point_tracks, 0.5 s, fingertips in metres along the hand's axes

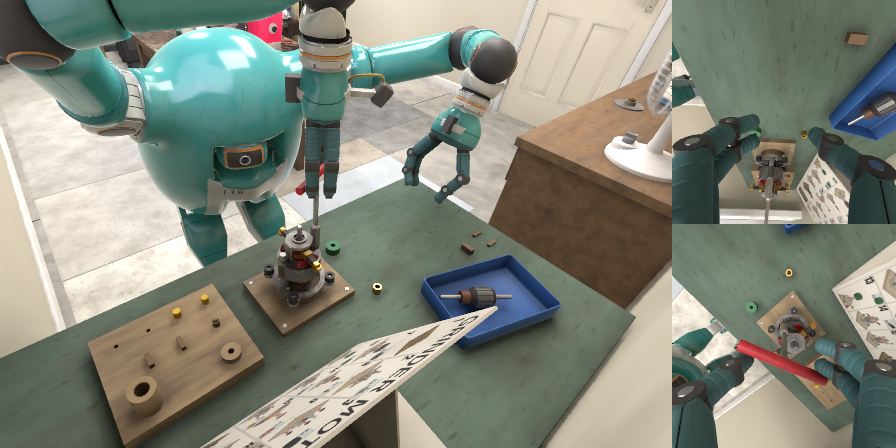R -22 -73 530, -6 76 65, 3 65 -76, 62, tips 0 -40 146, 12 39 146, -12 39 146. L 172 -71 712, -38 85 37, 64 53 -56, 49, tips 0 34 146, 12 -33 147, -12 -33 147. Base. Camera 526, 7 -76 -65
0: (323.0, 85.9, 0.452)
1: (319.4, 155.8, 0.561)
2: (319.6, 187.6, 0.499)
3 thumb: (0.000, -0.040, 0.146)
4 index: (0.012, 0.039, 0.146)
5 middle: (-0.012, 0.039, 0.146)
10: (457.7, 125.5, 0.668)
11: (440.4, 194.3, 0.692)
12: (412.1, 176.9, 0.731)
13 thumb: (0.000, 0.034, 0.146)
14 index: (0.012, -0.033, 0.147)
15 middle: (-0.012, -0.033, 0.147)
base: (0.000, 0.000, 0.000)

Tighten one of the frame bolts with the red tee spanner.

0: (322.1, 86.8, 0.449)
1: (336.5, 161.0, 0.552)
2: (299.4, 184.5, 0.501)
10: (457.8, 125.4, 0.668)
11: (440.6, 194.3, 0.692)
12: (412.0, 176.8, 0.731)
